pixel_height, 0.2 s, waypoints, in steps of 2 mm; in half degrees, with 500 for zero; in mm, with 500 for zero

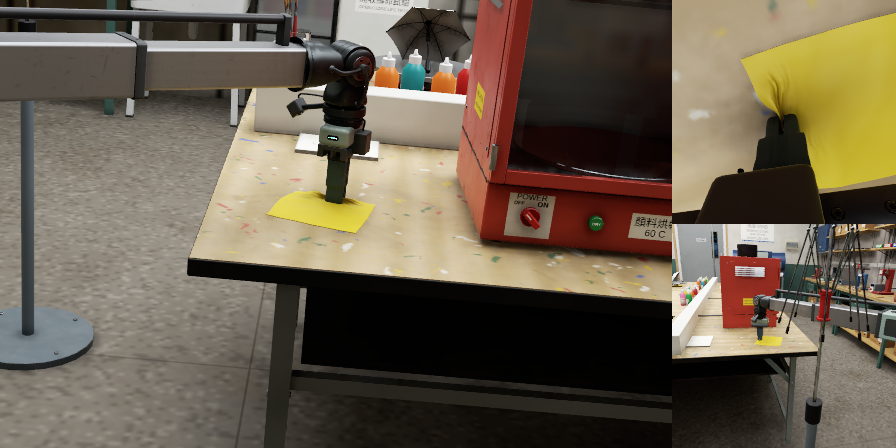R 50 532 1646, 0 100 0, -31 -1 -95, 2. Camera 1285, 3 33 94, 100 -9 0

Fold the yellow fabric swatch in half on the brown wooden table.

R333177393500500500498
